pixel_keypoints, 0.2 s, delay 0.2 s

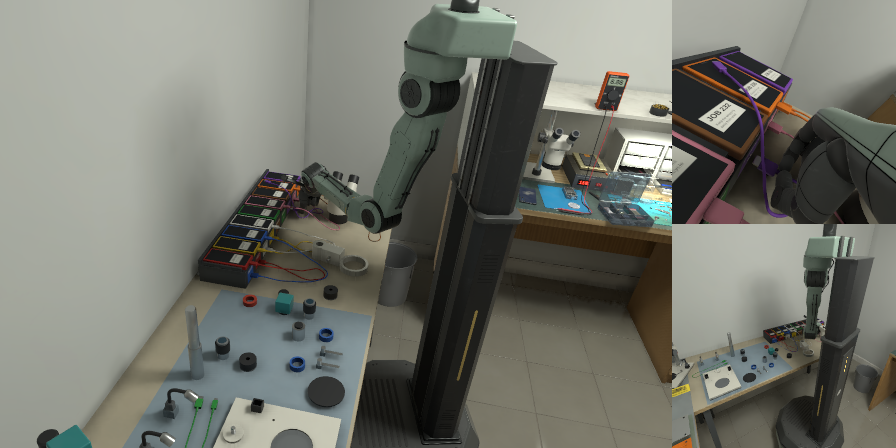R -129 -51 1945, -27 80 54, 20 -50 84, 0, tips 22 45 129, 25 62 131, 8 53 79, -13 51 71. Base. Camera 1745, 6 -85 -52

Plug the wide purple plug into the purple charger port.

R471439501464480500465476500t501503498i501496498m500500500r500499501 B500500500
